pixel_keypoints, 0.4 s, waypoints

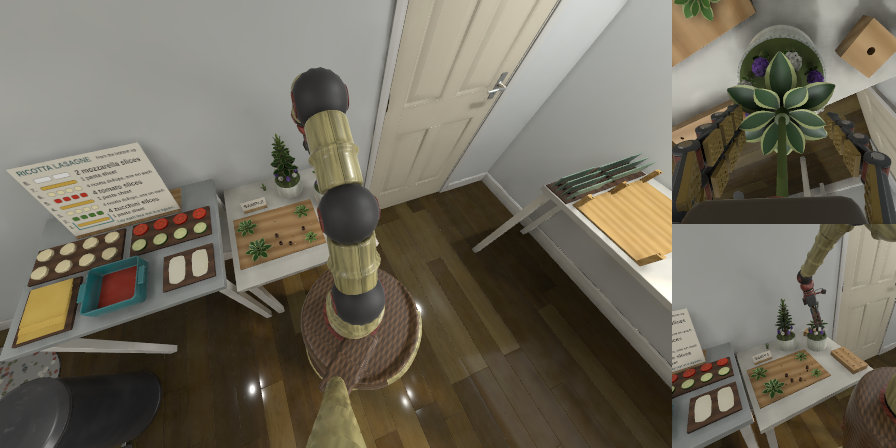R -47 -255 1037, 26 51 82, 10 -86 51, 86. Base. Camera 959, 0 -51 -86

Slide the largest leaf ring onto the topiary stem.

R480386502487432496490402507 B500500500
